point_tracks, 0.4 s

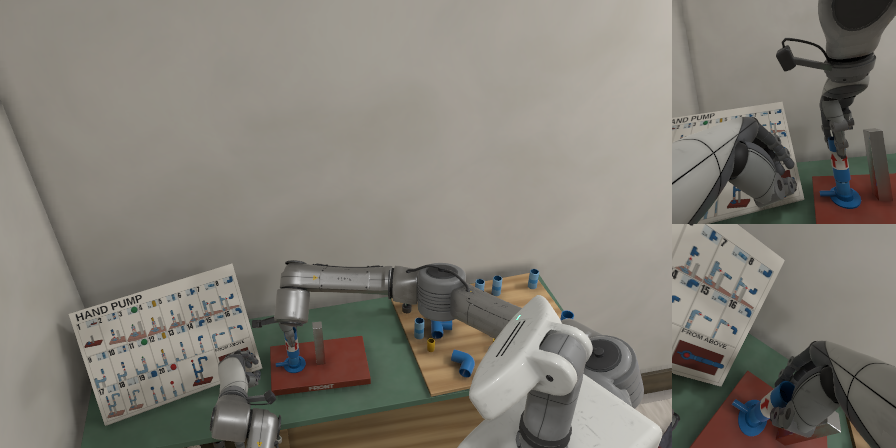R -116 290 1597, 5 80 60, -11 -59 80, 25, tips 15 30 134, 26 70 135, 7 71 135, -11 46 60. L -202 354 1514, 28 20 94, 48 82 -31, 12, tips 16 -37 134, 26 -64 135, 6 -65 135, -11 -44 71. Base. Camera 1300, -6 -81 -58
0: (285.5, 301.3, 1.526)
1: (290.4, 341.4, 1.580)
2: (289.6, 328.6, 1.615)
3: (0.015, 0.030, 0.134)
4: (0.026, 0.070, 0.135)
5: (0.007, 0.071, 0.135)
6: (-0.011, 0.046, 0.060)
10: (231.2, 368.7, 1.401)
11: (255.6, 373.3, 1.509)
12: (249.9, 361.7, 1.519)
13: (0.016, -0.037, 0.134)
14: (0.026, -0.064, 0.135)
15: (0.006, -0.065, 0.135)
16: (-0.011, -0.044, 0.071)
base: (0.000, 0.000, 0.000)

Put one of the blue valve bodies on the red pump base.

0: (286.2, 306.2, 1.535)
1: (290.7, 343.6, 1.595)
2: (290.2, 335.0, 1.619)
3: (0.017, 0.053, 0.127)
4: (0.024, 0.057, 0.131)
5: (0.006, 0.061, 0.131)
6: (-0.011, 0.046, 0.061)
10: (231.2, 368.6, 1.401)
11: (255.6, 373.3, 1.509)
12: (249.9, 361.6, 1.519)
13: (0.016, -0.036, 0.134)
14: (0.026, -0.065, 0.136)
16: (-0.011, -0.044, 0.070)
